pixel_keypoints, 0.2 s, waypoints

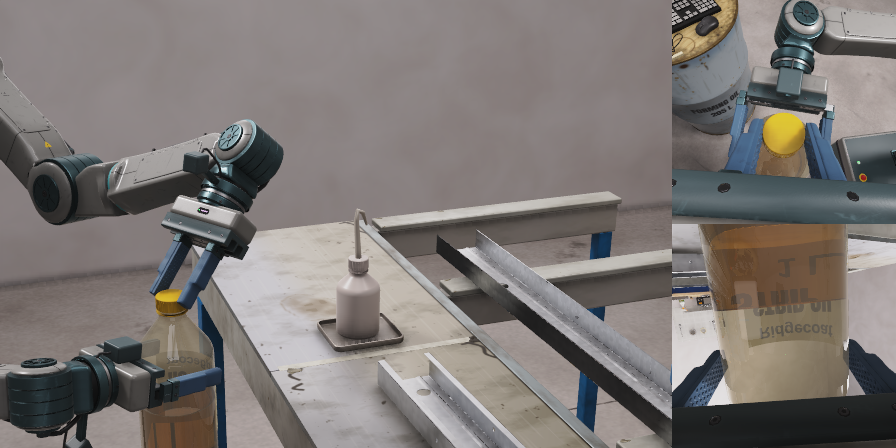R -199 177 1435, 66 -9 74, -74 -23 63, 110. L -203 86 1401, -43 86 -28, -79 -21 57, 38. Camera 1771, 0 -94 -34

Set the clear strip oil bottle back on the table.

R269733500378729501312683500 L382475500333594492344600507
